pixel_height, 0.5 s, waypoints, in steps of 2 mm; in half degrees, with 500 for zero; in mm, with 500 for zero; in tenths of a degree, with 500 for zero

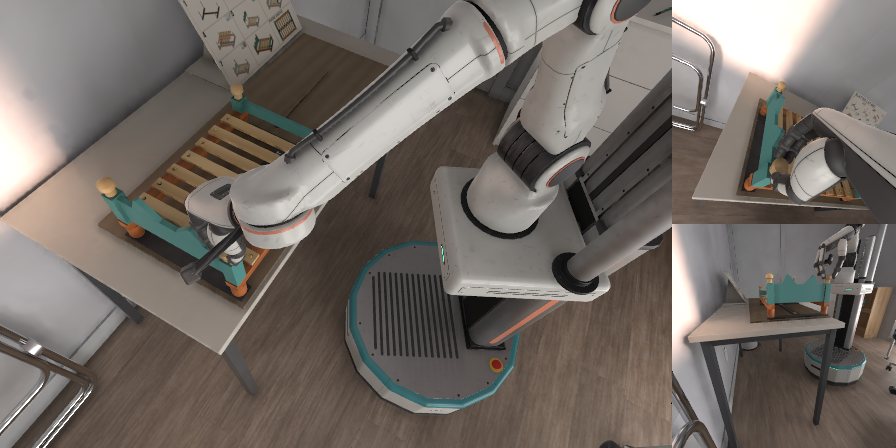R -150 628 338, -1 100 -2, -68 1 74, 24, tips 21 43 176, 34 87 178, 9 89 178, -14 57 90, -30 56 81. Base. Camera 1617, 7 84 54, 100 -8 0

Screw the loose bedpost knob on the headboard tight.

R224247494500619498485t501511497i499495499m500494498r500501494l501502495 B500500500
